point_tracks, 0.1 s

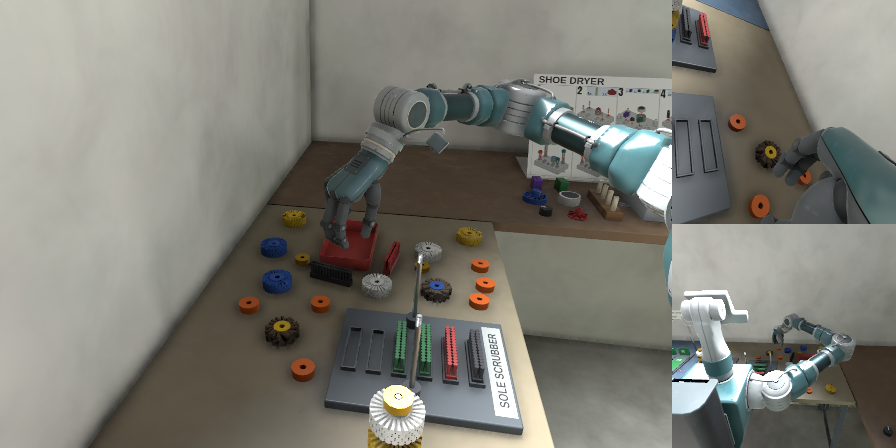R 30 18 800, -2 89 46, -79 26 -55, 37, tips 15 21 125, 24 73 125, 6 73 126, -10 40 66, -21 39 59. Base. Camera 538, 1 -89 -45
0: (355.4, 166.9, 0.745)
1: (365.3, 229.3, 0.816)
2: (339.2, 238.6, 0.784)
3: (0.015, 0.021, 0.125)
4: (0.024, 0.073, 0.125)
5: (0.006, 0.073, 0.126)
6: (-0.010, 0.040, 0.066)
7: (-0.021, 0.039, 0.059)
base: (0.000, 0.000, 0.000)

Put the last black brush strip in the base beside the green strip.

0: (344.2, 172.2, 0.785)
1: (352.6, 230.2, 0.859)
2: (331.0, 241.1, 0.822)
4: (0.024, 0.072, 0.126)
5: (0.006, 0.073, 0.125)
6: (-0.010, 0.040, 0.065)
7: (-0.022, 0.039, 0.059)
